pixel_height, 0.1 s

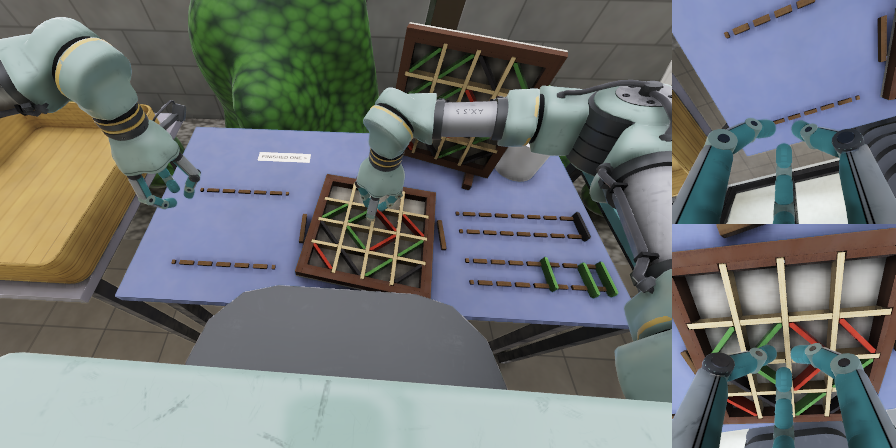R 87 528 382, -2 100 1, 67 2 -74, 19, tips 0 -18 146, 15 9 146, -15 8 146. L -298 423 339, 0 100 0, 99 0 14, 21, tips 0 18 147, 17 -9 147, -16 -9 147. Base. Camera 599, 0 84 54, 100 0 0

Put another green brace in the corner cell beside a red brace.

R403215071500485499502t500499500i501501501m499500501 L176192176500500500499i500500500m500500500
